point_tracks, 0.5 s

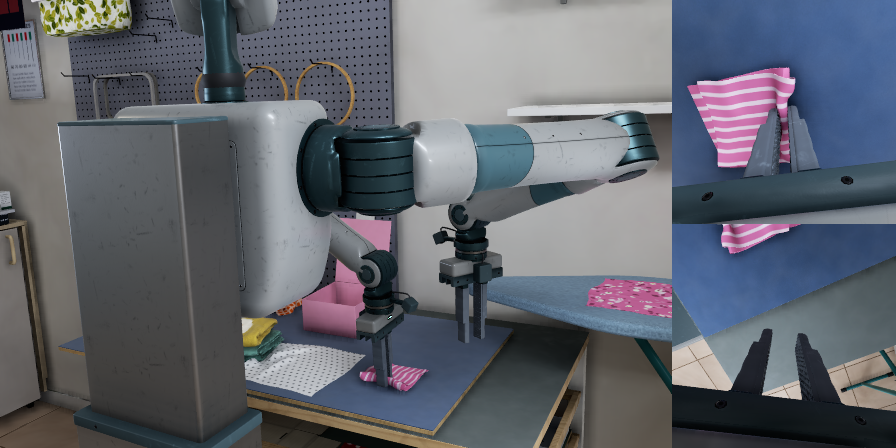R 282 229 1375, 4 98 20, 87 -13 47, 30. L 108 345 1474, 8 96 25, -55 26 -79, 10. Base. Camera 657, -4 -98 -20
0: (470.1, 277.5, 1.351)
1: (460.9, 335.6, 1.363)
2: (479.6, 330.5, 1.387)
10: (380.0, 328.0, 1.444)
11: (380.2, 380.8, 1.462)
12: (386.9, 374.8, 1.486)
base: (0.000, 0.000, 0.000)

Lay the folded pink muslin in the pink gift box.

0: (470.2, 277.5, 1.352)
1: (461.0, 335.6, 1.363)
2: (479.6, 330.5, 1.387)
10: (379.8, 316.8, 1.441)
11: (381.8, 368.2, 1.467)
12: (387.3, 362.8, 1.486)
